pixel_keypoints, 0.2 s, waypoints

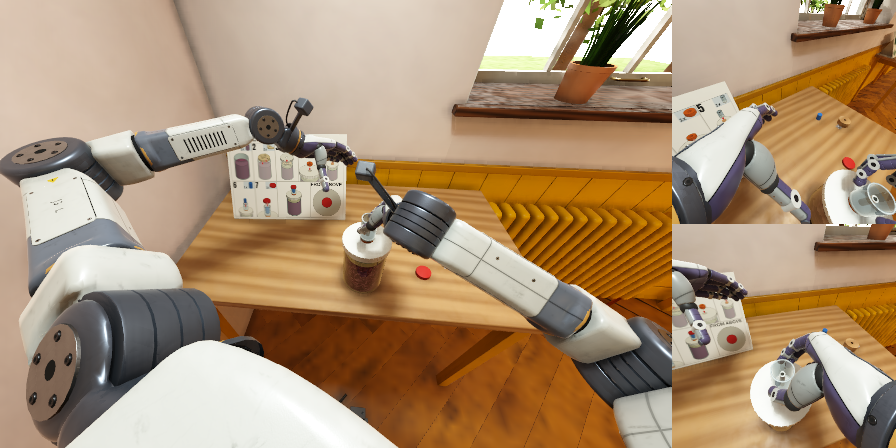R 77 -1 515, -44 35 83, 62 -55 56, 38, tips 17 19 124, 23 71 125, 6 74 125, -11 43 56, -22 42 50. L 17 -127 588, 56 76 32, -47 61 -63, 96, tips 15 31 112, 21 -125 112, 4 -125 113, -12 -126 110, -29 -121 89. Base. Head 36 44. Camera 578, 0 -72 -70

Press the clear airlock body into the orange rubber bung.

R569465501523511493540486507t499494500i500507500m500507500r500498505l501498505 L479366501495443501515412500t500500500i500500500m501500500r500500500l500500500 B500500500 E499500
